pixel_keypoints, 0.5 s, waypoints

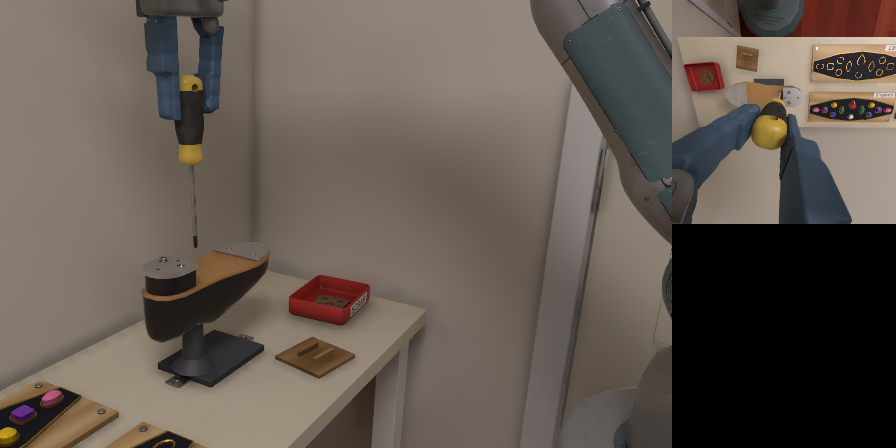R -185 -132 737, -2 96 28, -70 18 -69, 31. Camera 438, 4 -96 -28

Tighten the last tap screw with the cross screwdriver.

R332160504336324491339326514
